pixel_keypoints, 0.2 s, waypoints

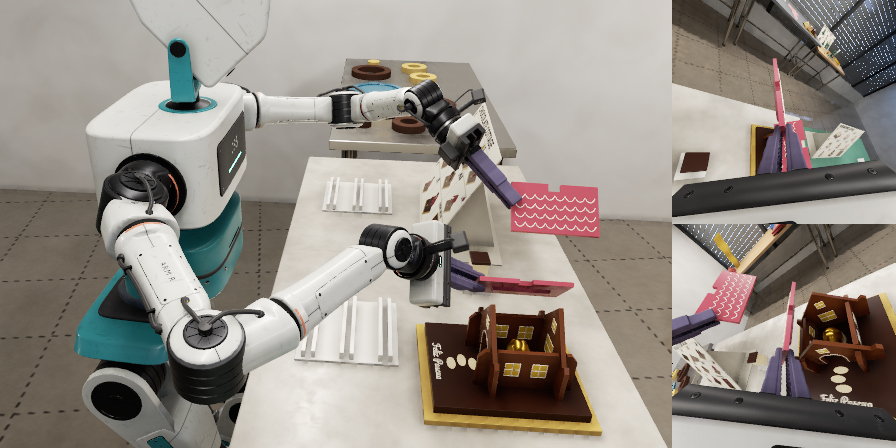R 242 101 1039, 66 26 70, -7 95 -29, 8. L 323 -45 1105, 59 77 -25, -3 -29 -96, 7. Base. Camera 736, 2 -88 -47

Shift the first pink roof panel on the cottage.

R599577497638589496638606498 L631390500674458503671463497 B500500500
